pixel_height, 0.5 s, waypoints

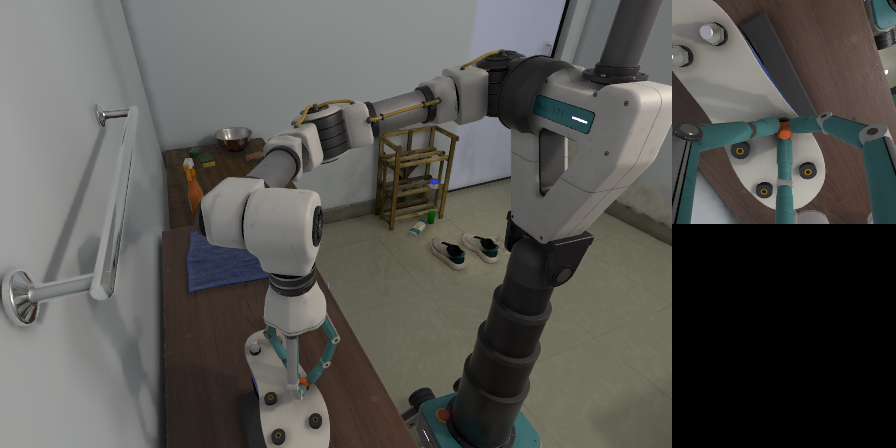R -55 523 364, 1 100 0, 82 -1 -57, 10, tips 0 -11 198, 10 6 198, -10 6 199. Base. Camera 701, 0 54 84, 100 0 0

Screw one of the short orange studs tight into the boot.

R302380179501564500501t500499500i501500500m499500500
